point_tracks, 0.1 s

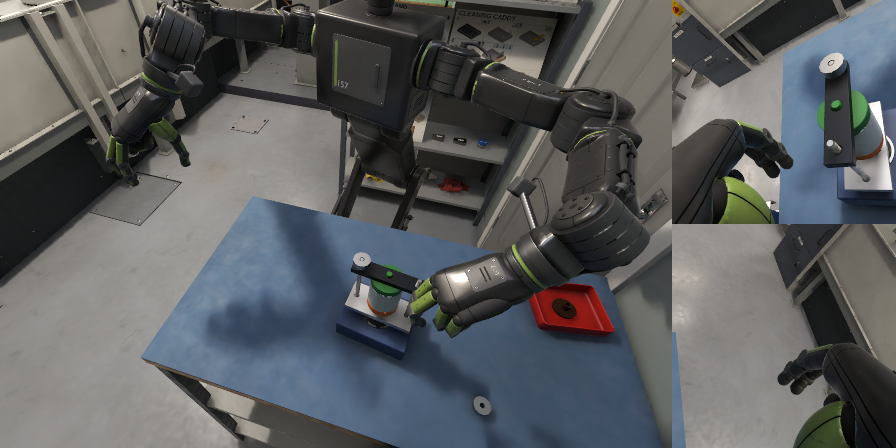R -321 -100 582, -2 67 75, -85 38 -37, 75, tips 15 2 125, 24 92 126, 6 91 126, -10 40 66, -22 39 59. L 161 133 481, -3 68 74, 100 -5 8, 56, tips 15 -11 124, 23 -82 126, 6 -82 126, -10 -40 66, -21 -39 60. Base. Camera 639, 2 -67 -74
0: (126.9, 105.0, 0.493)
1: (184.3, 159.2, 0.599)
2: (129.2, 176.1, 0.565)
3: (0.015, 0.002, 0.125)
4: (0.024, 0.092, 0.126)
5: (0.006, 0.091, 0.126)
6: (-0.010, 0.040, 0.066)
7: (-0.022, 0.039, 0.059)
10: (469.6, 265.6, 0.393)
11: (467.2, 310.1, 0.484)
12: (418.2, 314.0, 0.478)
13: (0.015, -0.011, 0.124)
14: (0.023, -0.082, 0.126)
15: (0.006, -0.082, 0.126)
16: (-0.010, -0.040, 0.066)
17: (-0.021, -0.039, 0.060)
base: (0.000, 0.000, 0.000)

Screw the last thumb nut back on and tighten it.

0: (126.8, 104.9, 0.492)
1: (184.3, 159.2, 0.599)
2: (129.2, 176.0, 0.564)
5: (0.006, 0.092, 0.125)
7: (-0.021, 0.039, 0.059)
10: (497.7, 289.8, 0.385)
11: (486.3, 323.6, 0.484)
12: (443.8, 342.0, 0.463)
13: (0.015, -0.012, 0.124)
14: (0.024, -0.082, 0.126)
15: (0.006, -0.082, 0.125)
17: (-0.021, -0.039, 0.059)
